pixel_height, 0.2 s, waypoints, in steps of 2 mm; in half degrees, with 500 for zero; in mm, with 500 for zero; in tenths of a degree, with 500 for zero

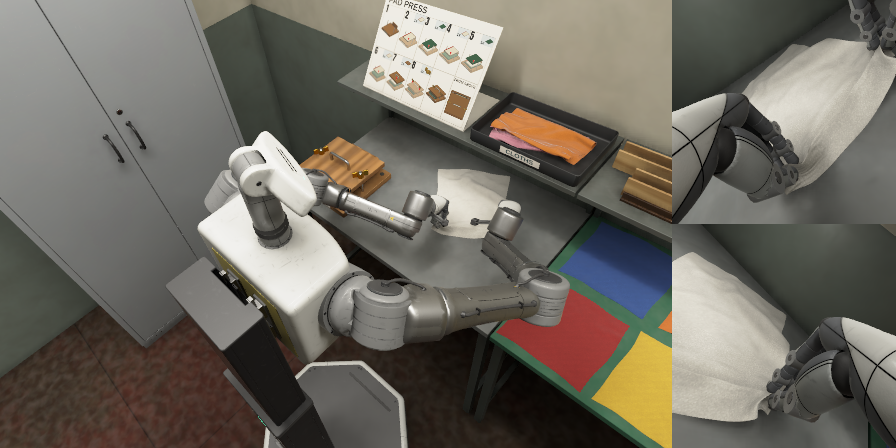R 379 1226 969, 8 98 17, 40 -18 90, 0, tips 17 40 135, 26 53 135, 6 52 136, -11 47 60. L 181 1238 1007, 2 100 3, -56 3 -83, 0, tips 17 -43 133, 25 -58 135, 6 -57 134, -11 -47 60. Base. Camera 2050, -10 76 64, 99 14 0

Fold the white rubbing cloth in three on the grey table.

R498227419497500502501t503524491i497491496m500490494r500499500 L434221414500507501500t501484494i498508497m500507497r500500500 B500500500
